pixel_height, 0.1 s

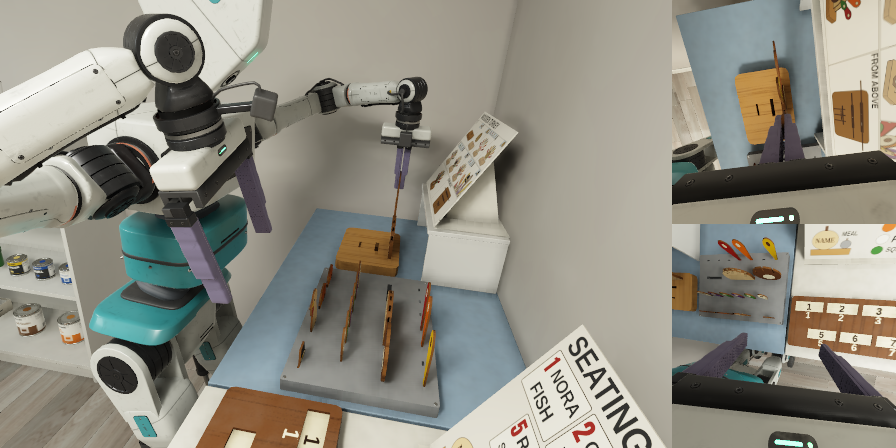R -107 250 468, 22 95 21, -20 25 -95, 128. L 204 320 1089, 2 99 10, 98 0 -18, 3. Base. Camera 531, 3 39 92, 100 -7 0

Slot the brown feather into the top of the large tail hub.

R242255280 L398183209500500500497 B500500500
